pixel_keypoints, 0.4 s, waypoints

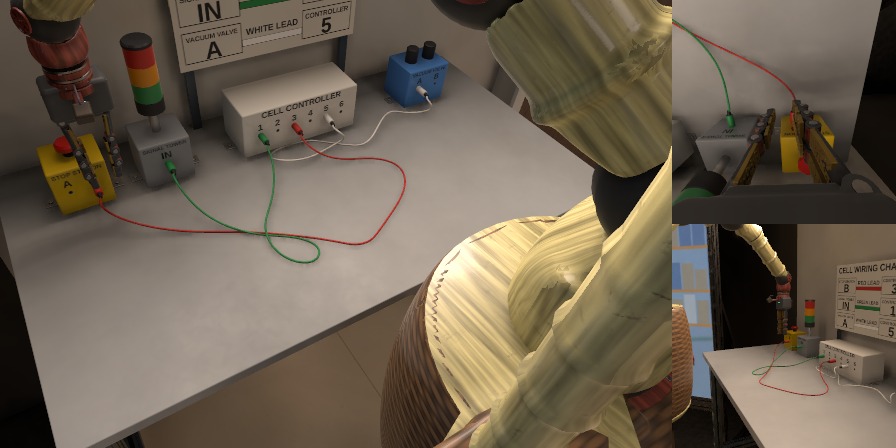R -402 -95 887, -6 68 73, -85 34 -39, 28. Base. Camera 729, 7 -68 -73

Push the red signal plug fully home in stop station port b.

R238344518273422517245435517 B501500500
